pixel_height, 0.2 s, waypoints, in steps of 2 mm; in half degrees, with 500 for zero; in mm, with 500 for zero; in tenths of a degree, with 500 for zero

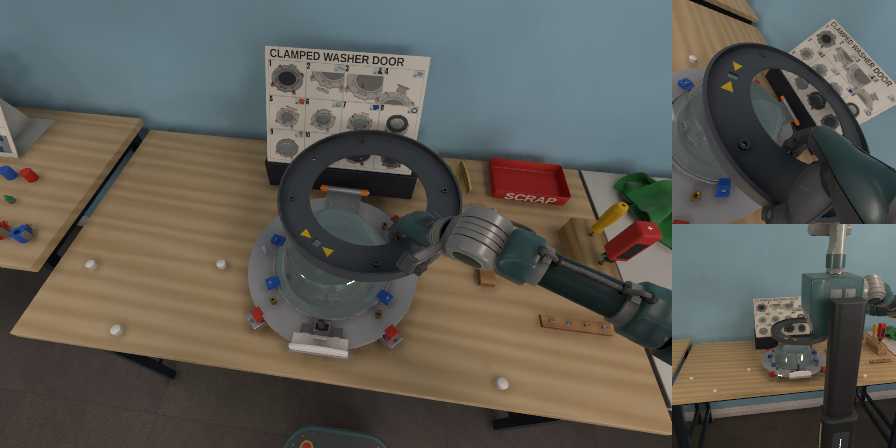R 143 591 335, 1 100 -1, -42 1 91, 63, tips 15 5 124, 24 84 125, 6 82 125, -10 43 56, -22 42 51. Base. Camera 1604, 0 82 57, 100 0 0

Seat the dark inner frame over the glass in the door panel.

R406255505503490501485t503535495i499482498m499483494r500499500l500500500 B500500500
